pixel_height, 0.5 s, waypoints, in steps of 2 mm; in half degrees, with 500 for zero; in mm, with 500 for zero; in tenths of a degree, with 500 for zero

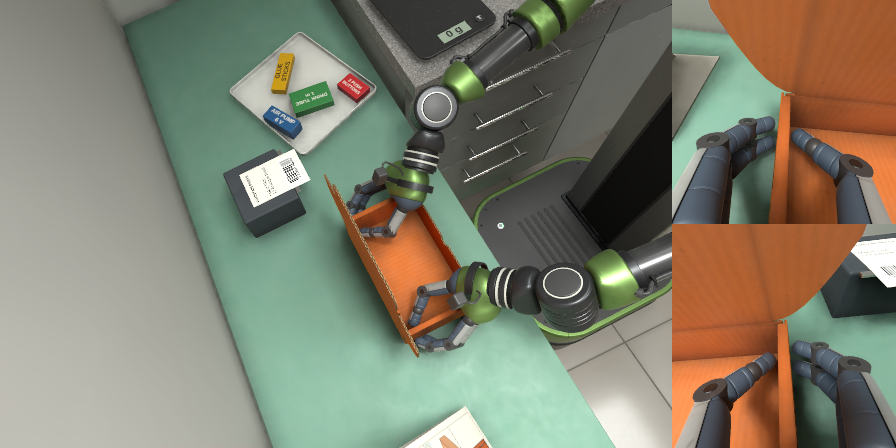R -64 824 350, -73 59 -35, -43 0 90, 17, tips 0 -17 144, 12 17 146, -12 17 145. L 31 824 155, -74 58 -34, -43 0 91, 17, tips 0 17 144, 12 -18 146, -12 -17 146. Base. Camera 1656, -12 91 39, 99 13 0

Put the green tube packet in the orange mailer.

R371188450511501475527t500485502i500513501m500515502 L455315455513500472515t500508501i500493500m500493501 B500500500
